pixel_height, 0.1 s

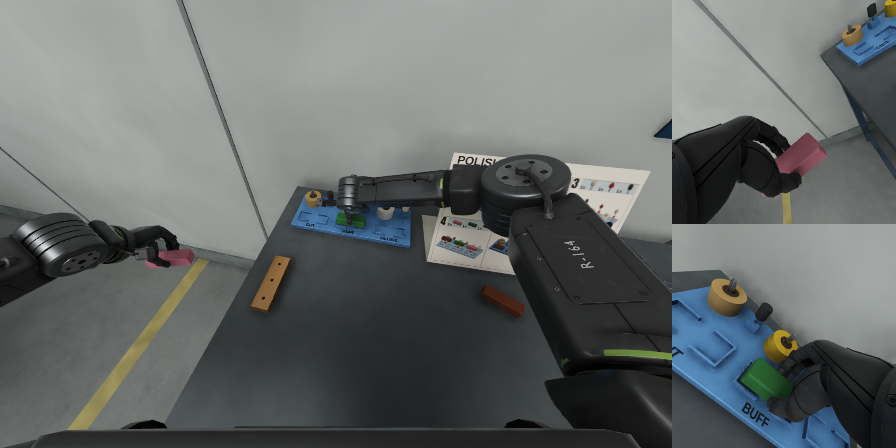R 47 509 480, 0 100 -1, 23 1 97, 25, tips 13 20 104, 21 58 105, 5 58 105, -8 36 47, -18 35 42. L -381 431 287, 0 100 0, 12 0 -99, 25, tips 13 -21 104, 20 -58 105, 6 -58 105, -9 -36 47, -18 -35 42. Base. Head 0 48. Camera 558, 0 74 67, 100 0 0

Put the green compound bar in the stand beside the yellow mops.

R350218045500500500486t502518495i499491498m500491497r500500500l500500500 L168255127500500500485t503483495i499511497m499508498r500500500l500500500 B500500500
